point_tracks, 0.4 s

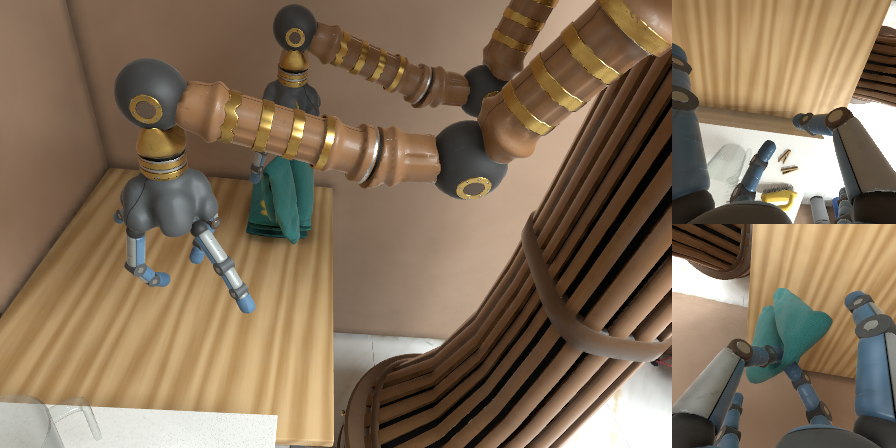R -110 -165 1001, -13 68 72, -83 -47 30, 4, tips 0 -13 174, 115 0 177, 1 10 172, -116 0 177. L -247 65 688, -11 77 63, 57 -47 67, 43, tips 0 31 179, 146 0 157, 0 -31 178, -146 0 157. Camera 827, 12 -77 -63
0: (289.8, 105.4, 0.915)
1: (291.3, 153.3, 0.997)
2: (283.0, 149.0, 1.004)
3: (0.000, -0.013, 0.174)
4: (0.115, 0.000, 0.177)
5: (0.001, 0.010, 0.172)
6: (-0.116, 0.000, 0.177)
10: (169.3, 204.0, 0.613)
11: (194.5, 254.1, 0.709)
12: (162.2, 275.0, 0.667)
13: (0.000, 0.031, 0.179)
14: (0.146, 0.000, 0.157)
15: (0.000, -0.031, 0.178)
16: (-0.146, 0.000, 0.157)

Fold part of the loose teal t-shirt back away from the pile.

0: (290.4, 102.6, 0.927)
1: (289.1, 147.8, 1.015)
2: (283.5, 143.1, 1.023)
3: (0.000, -0.009, 0.171)
4: (0.116, 0.000, 0.177)
5: (0.000, 0.004, 0.168)
10: (169.5, 203.9, 0.613)
11: (194.6, 254.0, 0.709)
12: (162.3, 275.0, 0.667)
14: (0.145, 0.000, 0.158)
15: (0.000, -0.030, 0.178)
16: (-0.145, 0.000, 0.158)
